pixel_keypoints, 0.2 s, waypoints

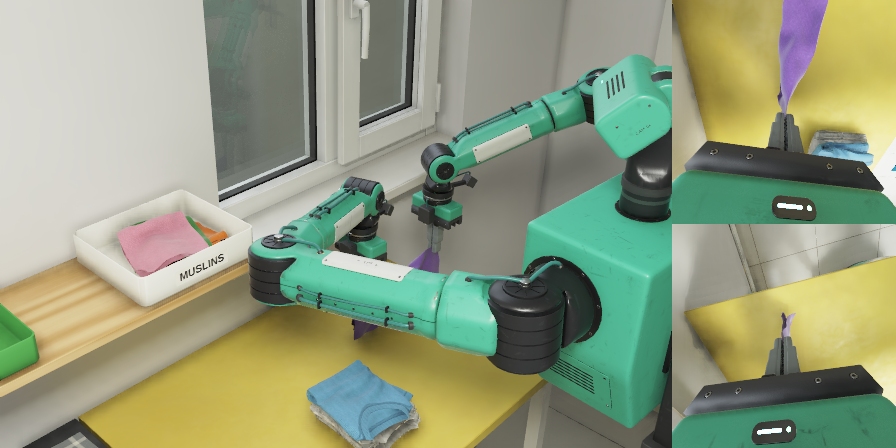R 224 50 1900, 0 87 49, 68 36 -64, 2. L 51 126 1765, 0 87 49, 66 37 -65, 2. Base. Camera 1907, 0 -87 -49

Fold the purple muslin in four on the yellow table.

R597453500591520499596524501 L519504499523582498514574500 B500500500
